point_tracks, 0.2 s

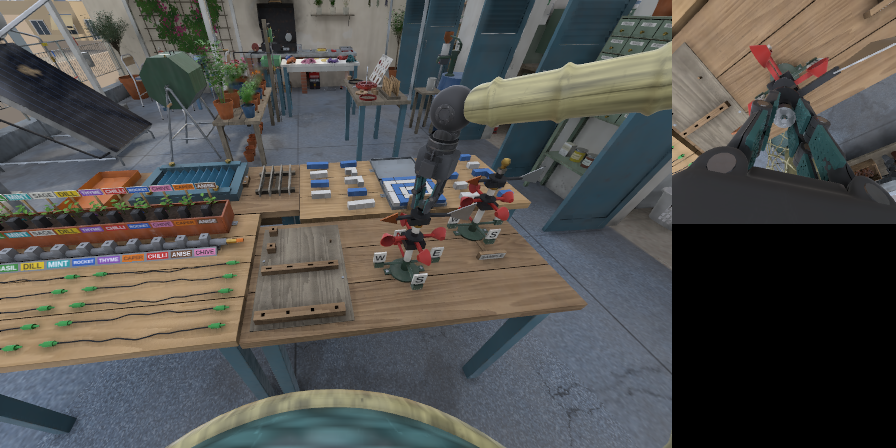R 235 -60 650, -1 75 66, 73 46 -51, 23. Base. Camera 678, 0 -75 -66
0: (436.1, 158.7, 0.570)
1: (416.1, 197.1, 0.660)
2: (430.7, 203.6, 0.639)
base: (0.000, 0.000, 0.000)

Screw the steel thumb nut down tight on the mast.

0: (435.4, 159.3, 0.571)
1: (418.9, 197.3, 0.662)
2: (426.7, 204.6, 0.638)
